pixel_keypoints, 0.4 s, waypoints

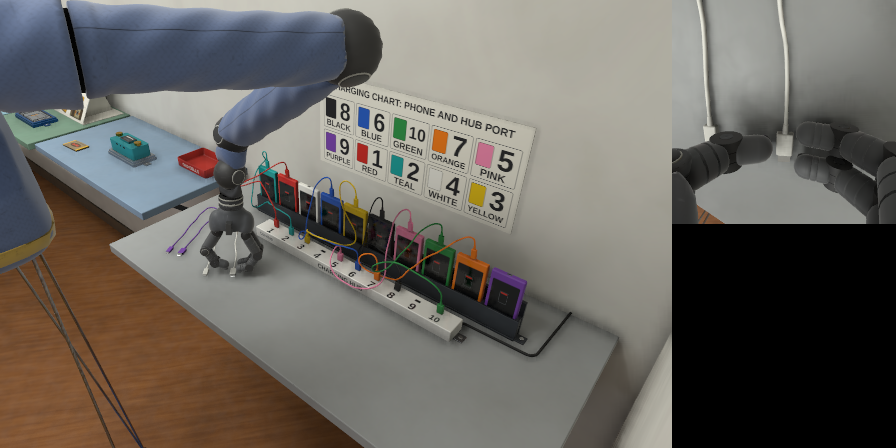R -270 115 1290, -6 90 44, 100 4 6, 18, tips 0 -21 159, 15 19 160, -15 20 160. Base. Camera 1661, 1 -84 -54

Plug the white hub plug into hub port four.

R395509504388568504405569505t500500500i500500500m500500500 B500500500
